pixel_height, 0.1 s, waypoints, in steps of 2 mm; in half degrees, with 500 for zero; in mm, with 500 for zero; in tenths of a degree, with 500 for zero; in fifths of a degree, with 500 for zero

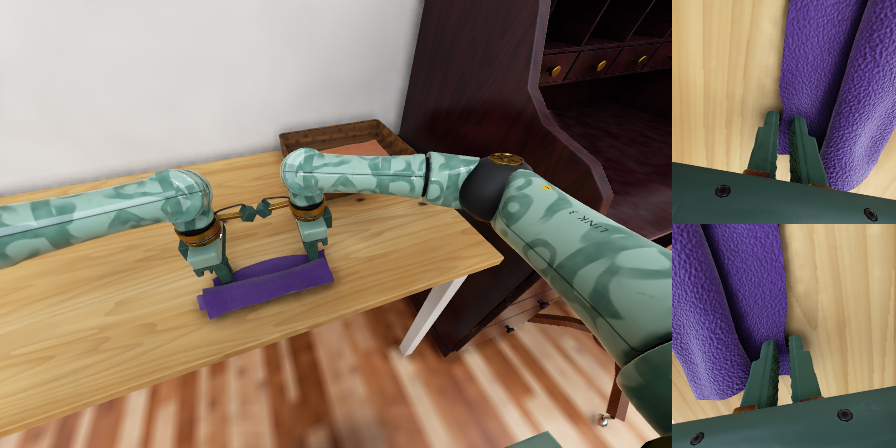R -55 443 343, -1 100 -4, -31 4 95, 11. L -235 443 285, 2 100 -3, 30 -3 -95, 11. Base. Head -14 46. Camera 1238, 0 72 70, 100 0 0

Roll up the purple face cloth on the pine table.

R312252398502500500496 L225275397499500500493 B500500500 E501500
